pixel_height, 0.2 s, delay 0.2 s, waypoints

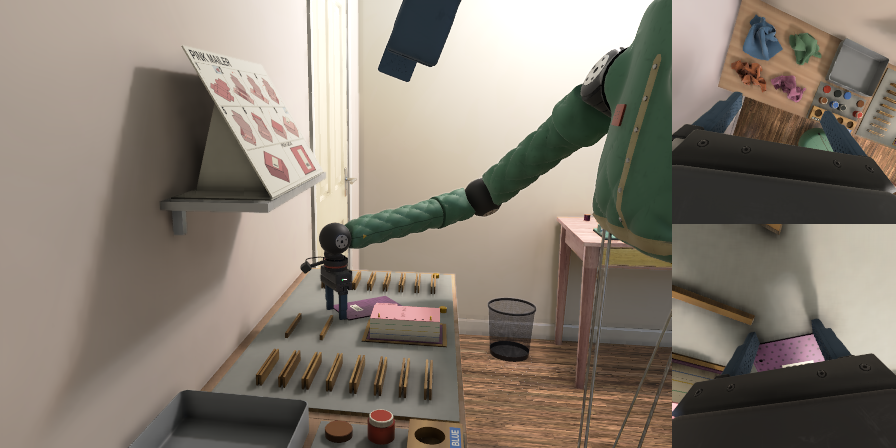R -7 552 1446, 0 100 0, -42 0 91, 74. L 37 -31 286, -36 93 1, 5 0 100, 110. Base. Camera 573, 0 21 98, 100 1 0

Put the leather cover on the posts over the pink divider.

R349306021500499500500 L409044605500501499500 B500500500
